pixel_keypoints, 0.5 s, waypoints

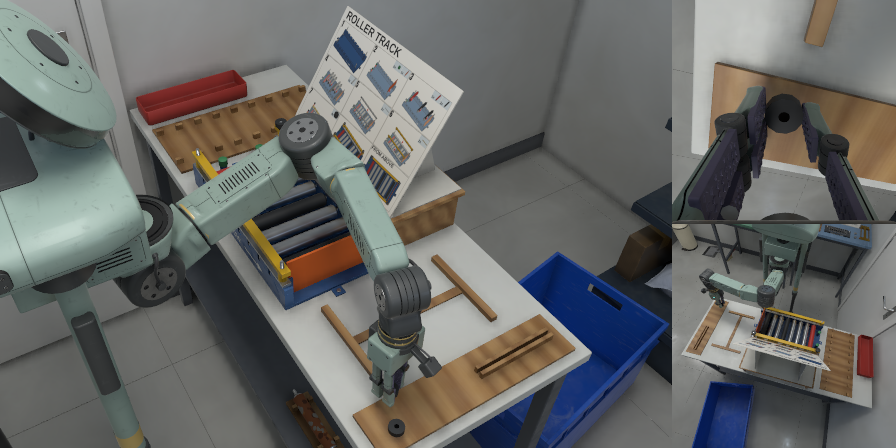R 96 282 1180, -1 73 68, 71 -47 52, 27. Base. Camera 1076, 1 -73 -68

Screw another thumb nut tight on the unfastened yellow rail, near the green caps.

R500569538497648536501625536 B500500500
